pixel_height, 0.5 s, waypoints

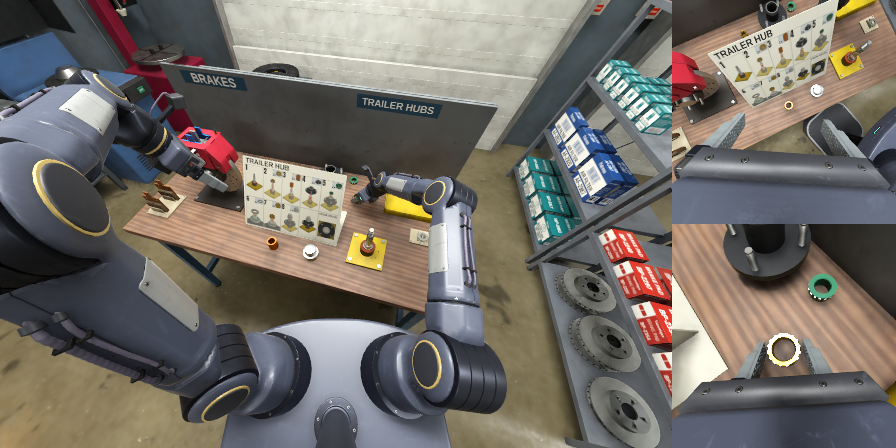R 100 762 681, -38 82 43, 75 0 67, 53. L -312 382 418, 30 91 28, 69 0 -72, 110. Base. Head 0 55. Camera 780, 0 82 57, 100 0 0

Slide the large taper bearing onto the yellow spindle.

R357195030500500500490 L209173398 B500500500
